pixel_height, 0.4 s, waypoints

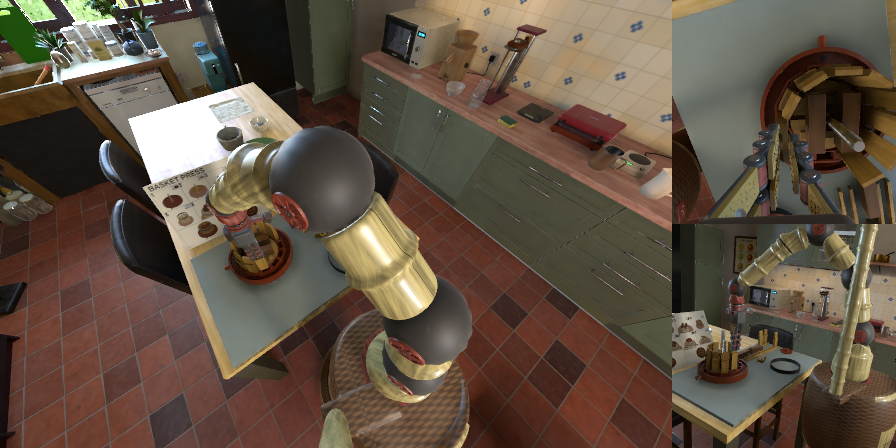R -272 715 372, 0 100 -1, -40 1 91, 9. Base. Camera 911, 0 82 57, 100 0 0

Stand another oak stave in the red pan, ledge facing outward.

R256254176500500500491 B500500500
